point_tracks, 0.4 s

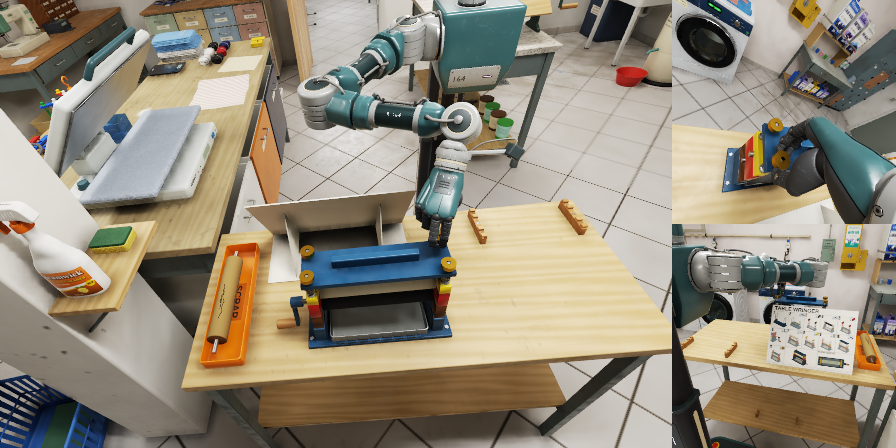R 218 24 715, 8 72 69, -46 64 -62, 23, tips 15 28 124, 24 66 125, 7 66 125, -10 42 58, -21 41 52. Base. Camera 1630, -10 -70 -71
0: (448.8, 188.7, 0.632)
1: (443.1, 227.6, 0.728)
2: (437.5, 241.3, 0.702)
3: (0.015, 0.028, 0.124)
4: (0.024, 0.066, 0.125)
5: (0.007, 0.066, 0.125)
6: (-0.010, 0.042, 0.058)
7: (-0.021, 0.041, 0.052)
base: (0.000, 0.000, 0.000)

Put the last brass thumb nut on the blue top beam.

0: (448.0, 191.1, 0.637)
1: (442.6, 229.0, 0.733)
2: (436.8, 243.5, 0.705)
3: (0.015, 0.027, 0.124)
4: (0.024, 0.068, 0.125)
5: (0.007, 0.068, 0.125)
6: (-0.010, 0.041, 0.058)
7: (-0.021, 0.041, 0.053)
